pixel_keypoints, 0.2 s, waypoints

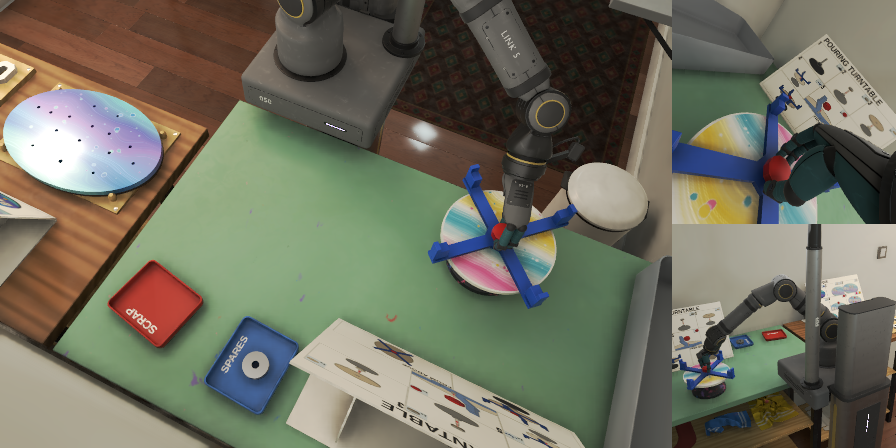R 286 14 844, -3 48 88, -23 85 -47, 28, tips 12 19 104, 18 60 105, 3 60 105. Base. Camera 851, 3 -47 -88

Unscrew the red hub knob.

R690455499663498495666524503t501530489i499481494m500490497 B500500500
